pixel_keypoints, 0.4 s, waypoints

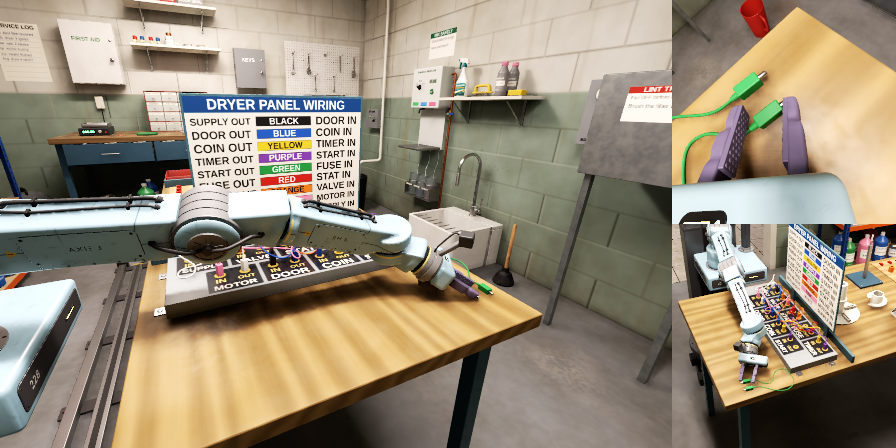R 266 134 624, 84 54 3, -19 35 -92, 33. Base. Camera 358, 1 -94 -35

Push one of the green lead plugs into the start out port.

R582550499632595476633603525 B500500500
